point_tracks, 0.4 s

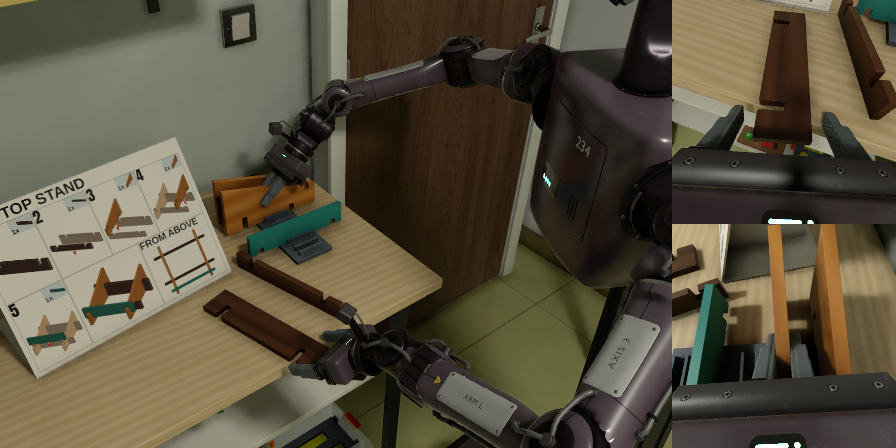R -165 -58 1487, -59 81 5, -60 -48 65, 12. L -41 232 1178, -68 12 72, 60 -47 65, 88. Base. Camera 904, 0 -81 -59
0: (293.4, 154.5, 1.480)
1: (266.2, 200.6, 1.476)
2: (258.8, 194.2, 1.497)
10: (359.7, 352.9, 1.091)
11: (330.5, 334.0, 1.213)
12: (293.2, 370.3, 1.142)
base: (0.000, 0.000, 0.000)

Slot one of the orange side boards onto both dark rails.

0: (293.4, 154.4, 1.480)
1: (264.8, 199.2, 1.480)
2: (260.2, 195.3, 1.493)
10: (357.9, 357.2, 1.085)
11: (331.1, 333.1, 1.207)
12: (294.2, 374.0, 1.145)
